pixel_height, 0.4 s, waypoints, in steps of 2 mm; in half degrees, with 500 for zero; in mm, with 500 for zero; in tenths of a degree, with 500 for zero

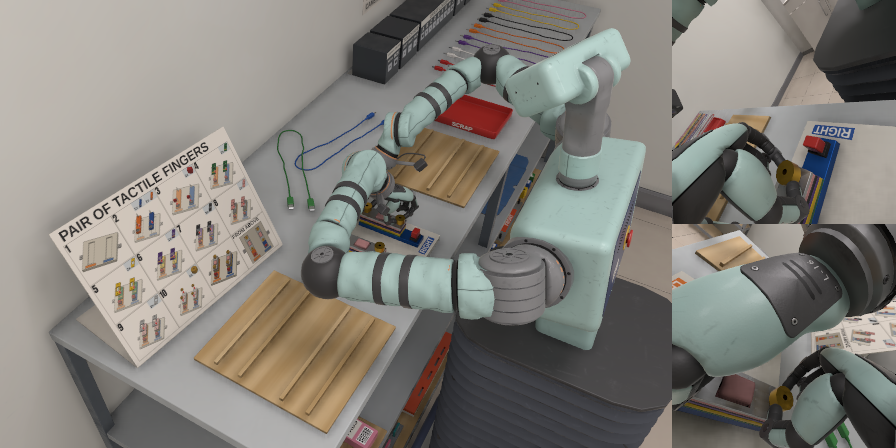R 82 941 1074, 0 100 -1, -80 0 -60, 10, tips 15 23 91, 15 54 91, 6 37 53. L 156 942 1037, 0 100 0, -86 0 -51, 11, tips 16 -22 91, 15 -54 92, 5 -38 53. Base. Camera 1847, 1 68 74, 100 -1 0

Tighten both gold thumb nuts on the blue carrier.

R365209452501431500507t500495500i500503500m500500500 L397220452500431500506t500504500i499496500m500500500 B500500500
